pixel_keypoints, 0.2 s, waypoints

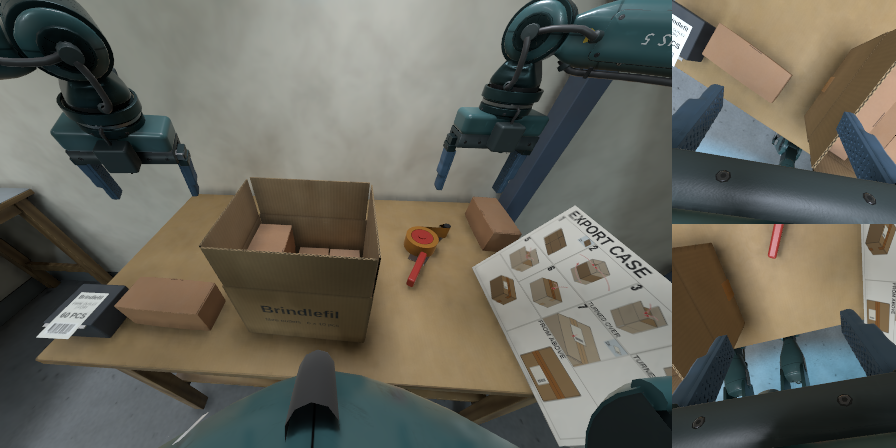R 242 -74 406, 0 75 66, 100 6 -6, 94. L -301 -58 374, -22 56 80, 94 -9 32, 100. Base. Head -4 41. Camera 598, 0 -75 -66

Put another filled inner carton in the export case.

R663332500599437501664439499 L279348501361445500275448500 B497433586
